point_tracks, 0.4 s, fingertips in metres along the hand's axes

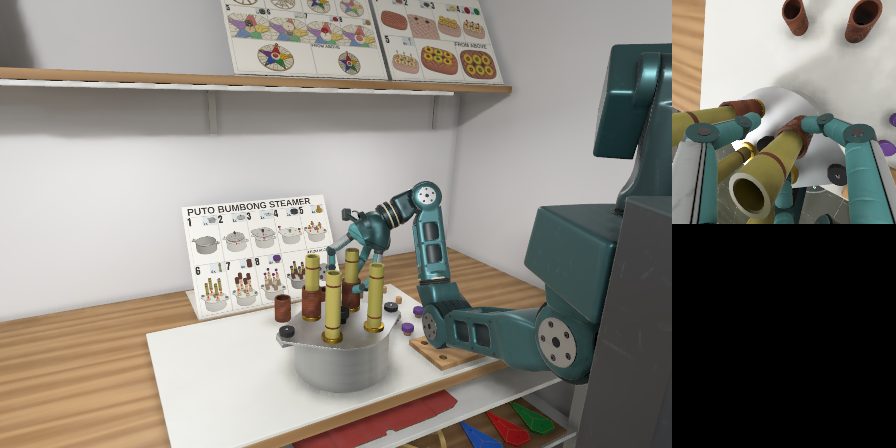R 25 123 986, -44 88 18, 88 38 28, 53, tips 0 -39 153, 28 16 150, -28 16 150. Base. Camera 573, 2 -96 -28
0: (371.3, 230.8, 0.965)
1: (331.9, 273.3, 0.976)
2: (361.0, 284.7, 0.997)
3 thumb: (0.000, -0.039, 0.153)
4 index: (0.028, 0.016, 0.150)
5 middle: (-0.028, 0.016, 0.150)
base: (0.000, 0.000, 0.000)

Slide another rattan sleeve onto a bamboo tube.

0: (372.0, 214.7, 0.955)
1: (330.4, 257.1, 0.965)
2: (363.2, 270.3, 0.988)
3 thumb: (0.000, -0.040, 0.153)
4 index: (0.033, 0.019, 0.152)
5 middle: (-0.033, 0.019, 0.152)
